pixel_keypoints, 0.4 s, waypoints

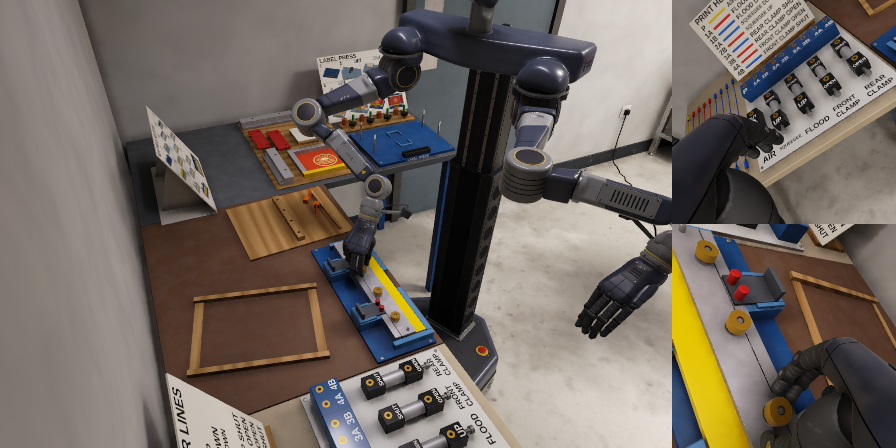R 78 125 1426, 1 80 60, -50 53 -69, 33, tips 15 23 124, 24 71 126, 6 71 125, -10 41 65, -22 39 59. L 537 182 983, 1 80 60, 91 -26 33, 96, tips 15 12 123, 21 -106 124, 4 -106 125, -13 -107 122, -28 -104 102. Base. Camera 1014, -1 -80 -60

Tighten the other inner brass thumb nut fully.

R527514500529557497522569504t500506500i500490499m500494500r500500500l500500499 L786568500 B500500500
